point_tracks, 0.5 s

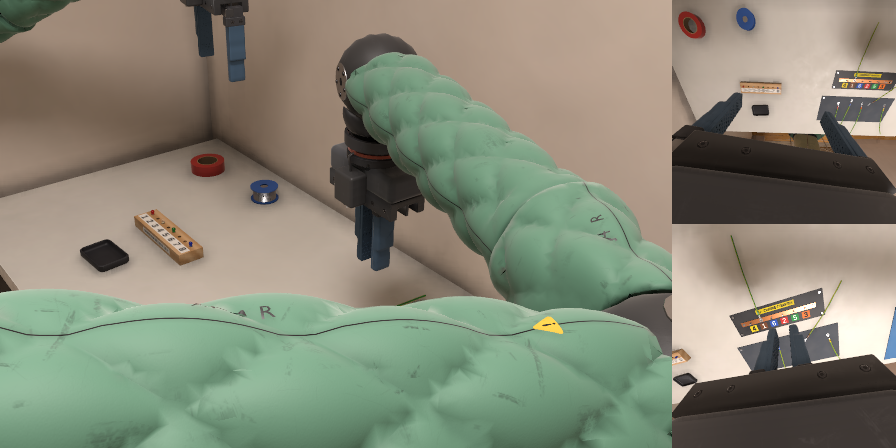R 43 34 886, -1 87 49, 57 41 -72, 16. L -156 -223 1047, -1 87 49, 46 44 -77, 110. Camera 1419, 0 -87 -49
0: (375.7, 156.6, 0.827)
1: (362.8, 245.8, 0.899)
2: (382.0, 259.5, 0.873)
10: (213.4, -33.9, 0.988)
11: (236.9, 71.8, 0.996)
12: (204.0, 45.5, 1.097)

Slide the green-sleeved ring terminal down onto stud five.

0: (334.5, 211.2, 0.915)
1: (325.6, 288.6, 0.986)
2: (343.3, 301.7, 0.961)
10: (213.8, -33.8, 0.988)
11: (237.4, 71.9, 0.997)
12: (204.4, 45.6, 1.097)
